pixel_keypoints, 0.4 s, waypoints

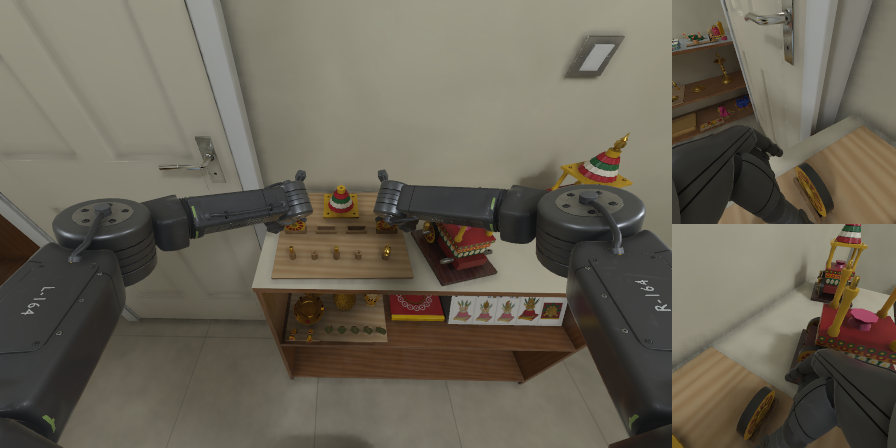R 158 -14 746, -28 24 93, 96 2 29, 52, tips 12 -5 105, 12 83 106, 5 37 62, -8 34 55, -18 33 50. L -132 -11 744, 27 23 93, 96 -5 -27, 53, tips 12 5 105, 13 -84 105, 5 -37 63, -8 -34 55, -18 -33 49. Base. Head 0 45. Camera 607, 0 -70 -71

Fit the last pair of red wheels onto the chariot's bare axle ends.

R568483565539496568560501553i500499500m500500499r500500500l500500500 L441482569468494570447500556t500500500i500500500m500500500r500500500l500500500 B500500500
